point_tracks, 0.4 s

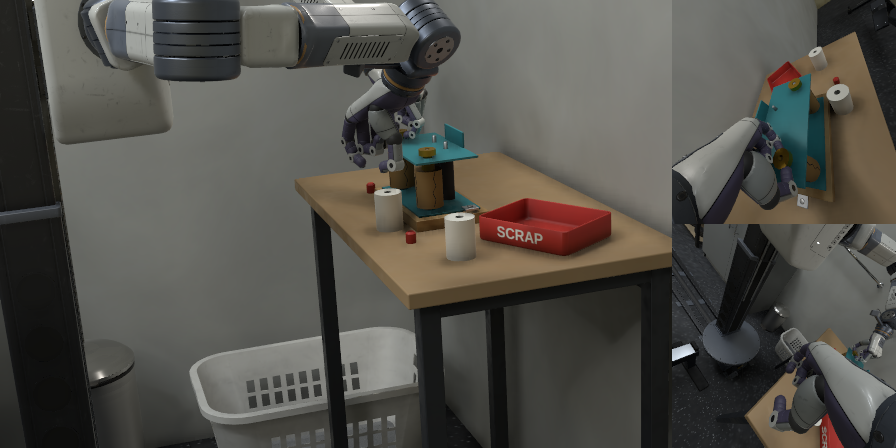R 52 -71 1526, 8 96 28, -60 -18 78, 21, tips 16 21 107, 17 72 107, 6 44 74, -10 40 66, -21 39 59. L 118 -153 2015, 8 96 28, -72 -14 68, 12, tips 17 -28 106, 18 -65 108, 7 -45 63, -10 -43 56, -22 -42 51. Base. Camera 540, -8 -96 -28
0: (367.0, 84.8, 1.493)
1: (382.6, 173.5, 1.510)
2: (363.7, 169.2, 1.542)
3: (0.016, 0.021, 0.107)
4: (0.017, 0.072, 0.107)
5: (0.006, 0.044, 0.074)
6: (-0.010, 0.040, 0.066)
7: (-0.021, 0.039, 0.059)
10: (395.9, 73.2, 1.981)
11: (393.2, 138.1, 2.026)
12: (406.6, 139.7, 2.004)
13: (0.017, -0.028, 0.106)
14: (0.018, -0.065, 0.108)
15: (0.007, -0.045, 0.063)
16: (-0.010, -0.043, 0.056)
17: (-0.022, -0.042, 0.051)
base: (0.000, 0.000, 0.000)

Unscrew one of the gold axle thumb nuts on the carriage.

0: (367.2, 84.9, 1.492)
1: (382.8, 173.6, 1.509)
2: (363.8, 169.3, 1.542)
4: (0.016, 0.072, 0.107)
10: (395.7, 73.2, 1.981)
11: (394.2, 138.8, 2.019)
12: (404.6, 139.0, 2.011)
13: (0.018, -0.036, 0.103)
14: (0.019, -0.055, 0.103)
15: (0.007, -0.044, 0.063)
17: (-0.021, -0.041, 0.052)
